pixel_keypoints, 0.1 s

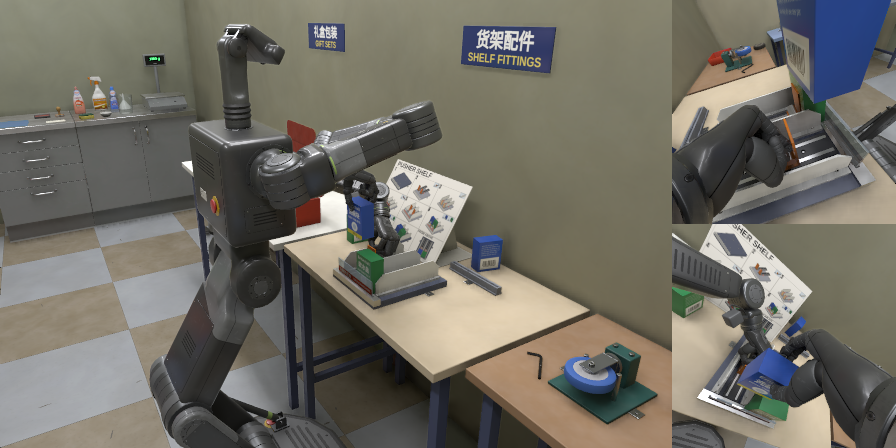R 72 -58 1541, 8 91 40, 88 -26 40, 37, tips 15 19 124, 24 70 126, 6 71 125, -10 43 56, -22 42 51. L 122 110 1650, -30 95 7, -51 -22 83, 0, tips 21 -43 81, 18 -45 124, 6 -44 74, -10 -40 66, -22 -39 60. Base. Camera 786, -2 -93 -37

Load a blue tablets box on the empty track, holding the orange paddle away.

R517427512513486514526480510t502523495i499489498m499490497r500499500l501500500 L549500504537552504540555505t500499499i497488503r500500500l500500500 B500500500
